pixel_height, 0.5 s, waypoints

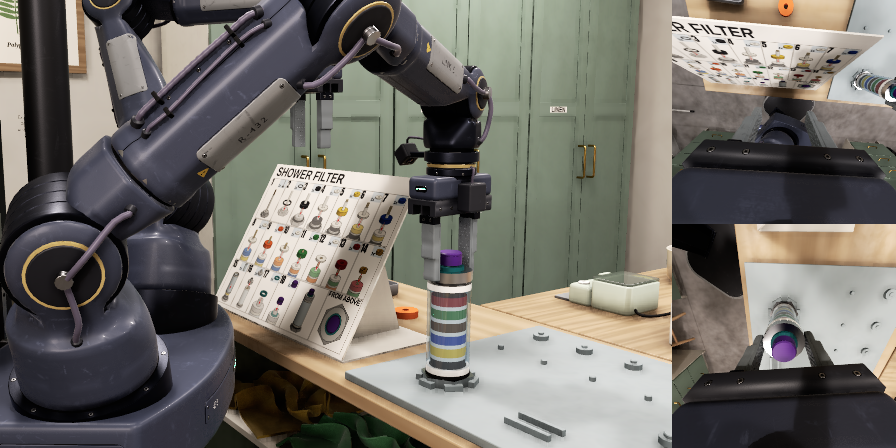R 147 199 956, 0 100 0, 75 0 66, 57. L -40 42 1191, 0 100 0, 57 0 -82, 62. Base. Camera 365, 0 15 99, 100 0 0

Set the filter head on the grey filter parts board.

R448267165500366500490 L310139323 B500500500
